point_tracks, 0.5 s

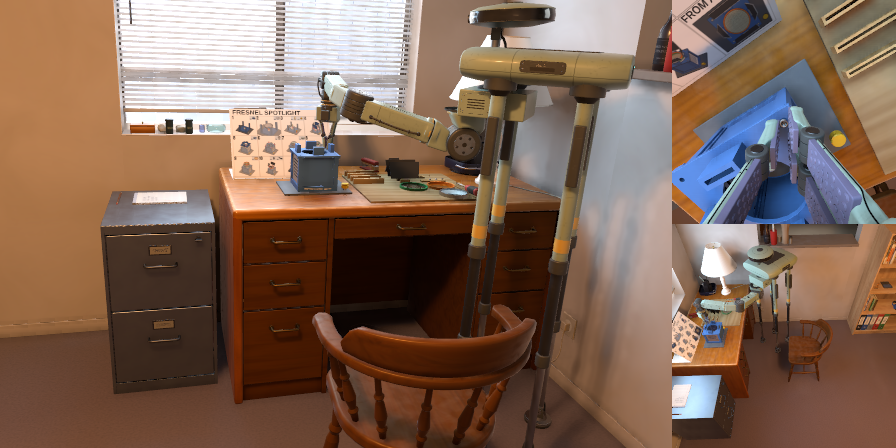R -35 -313 2320, -5 95 31, 95 13 -27, 8. Base. Camera 576, 5 -95 -31
0: (327.4, 112.5, 2.283)
1: (322.8, 143.0, 2.324)
2: (329.5, 143.7, 2.316)
base: (0.000, 0.000, 0.000)

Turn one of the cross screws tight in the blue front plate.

0: (326.1, 112.8, 2.289)
1: (324.6, 143.1, 2.335)
2: (325.2, 144.0, 2.316)
